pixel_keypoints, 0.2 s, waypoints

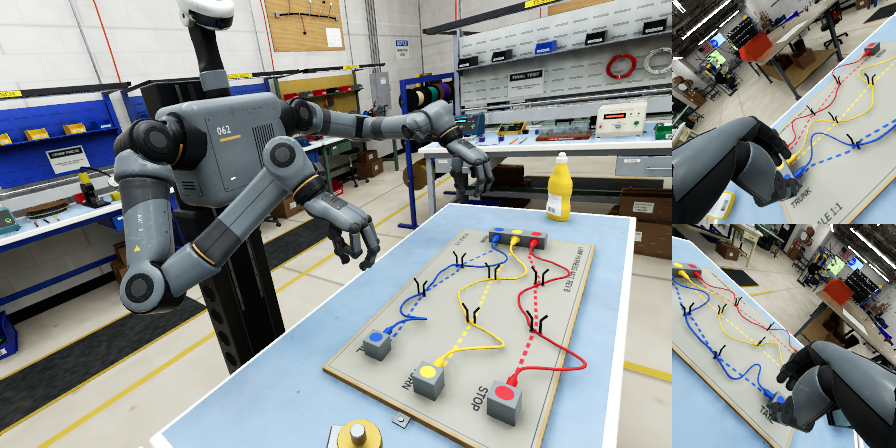R 36 64 635, 16 92 36, 84 7 -53, 28, tips 17 25 123, 26 69 125, 6 69 125, -13 40 66. L 354 -89 897, 14 94 32, -65 -16 74, 28, tips 17 -25 124, 26 -69 125, 6 -69 125, -13 -40 67. Base. Camera 454, -16 -92 -35

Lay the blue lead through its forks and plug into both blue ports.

done
